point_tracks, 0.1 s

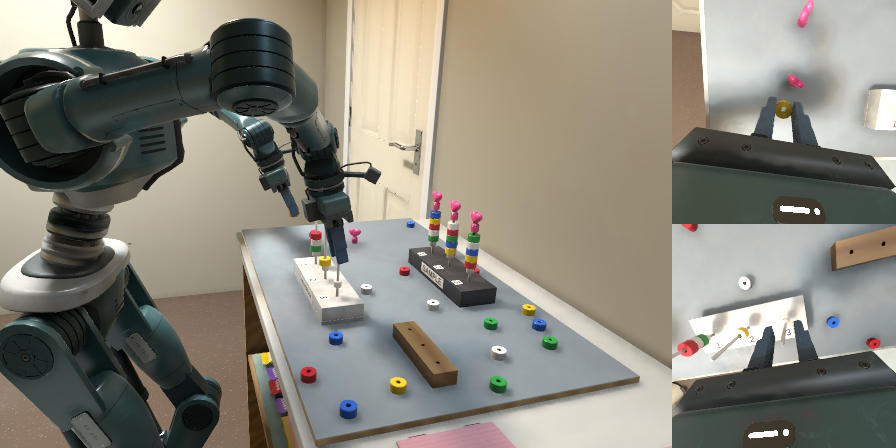R 5 53 891, 17 92 36, 30 30 -90, 28. L -108 -37 1254, 39 86 34, 13 31 -94, 22. Base. Camera 460, 2 -95 -31
0: (325.7, 189.9, 0.848)
1: (333.8, 247.3, 0.913)
2: (341.8, 256.6, 0.870)
10: (272.8, 166.4, 1.214)
11: (293.2, 210.8, 1.234)
12: (292.4, 206.1, 1.274)
base: (0.000, 0.000, 0.000)

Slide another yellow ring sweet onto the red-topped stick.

0: (325.8, 188.8, 0.847)
1: (332.8, 245.2, 0.918)
2: (342.9, 256.8, 0.864)
10: (277.2, 163.1, 1.163)
11: (298.7, 209.2, 1.186)
12: (297.2, 204.6, 1.224)
